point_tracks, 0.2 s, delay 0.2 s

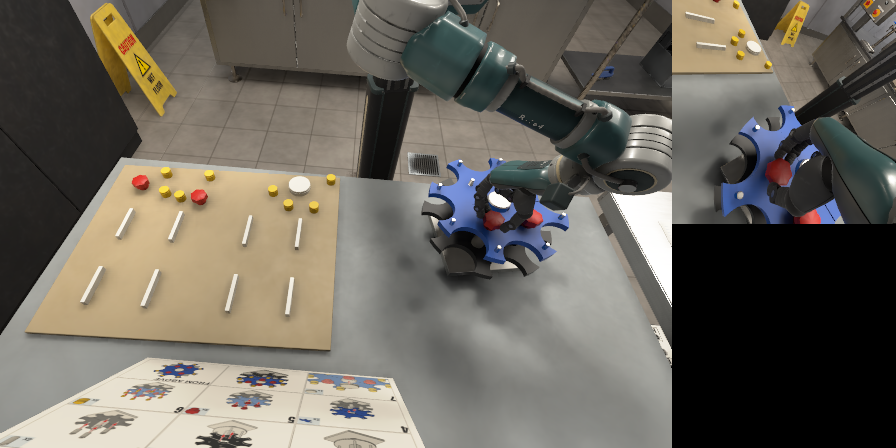R 279 -12 585, 1 65 76, -55 -63 55, 29, tips 15 23 124, 24 66 125, 6 67 125, -10 40 66, -22 39 59. Base. Camera 611, 4 -59 -81
0: (521.7, 162.6, 0.494)
1: (504.8, 224.8, 0.572)
2: (482.4, 207.8, 0.598)
3: (0.015, 0.023, 0.124)
4: (0.024, 0.066, 0.125)
5: (0.006, 0.067, 0.125)
6: (-0.010, 0.040, 0.066)
7: (-0.022, 0.039, 0.059)
base: (0.000, 0.000, 0.000)

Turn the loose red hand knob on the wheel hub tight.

0: (525.0, 161.8, 0.496)
1: (497.4, 222.8, 0.575)
2: (490.5, 210.0, 0.596)
3: (0.019, 0.058, 0.112)
4: (0.021, 0.048, 0.119)
5: (0.006, 0.050, 0.118)
6: (-0.010, 0.040, 0.061)
7: (-0.020, 0.040, 0.056)
